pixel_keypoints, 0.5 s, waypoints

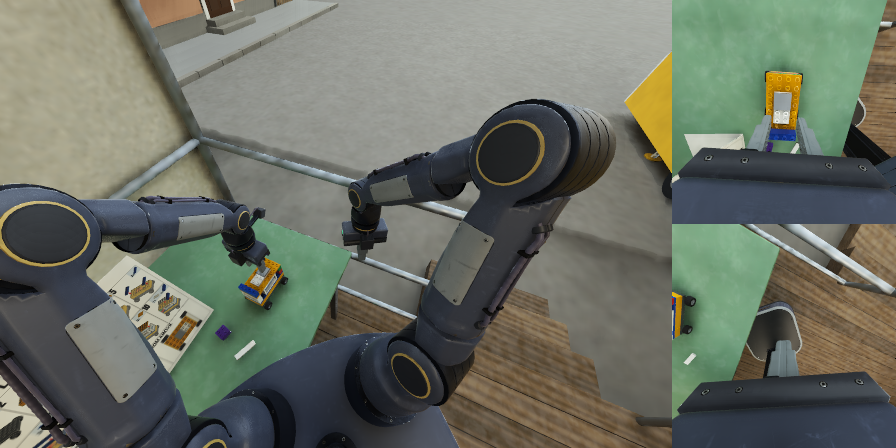R 74 89 683, 2 71 71, 99 -9 7, 0. L -236 121 702, 0 61 79, 89 35 -27, 36. Base. Camera 805, 0 -62 -79

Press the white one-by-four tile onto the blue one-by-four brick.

R474489579468543526478545520 L390598426411632433401616438 B500500500
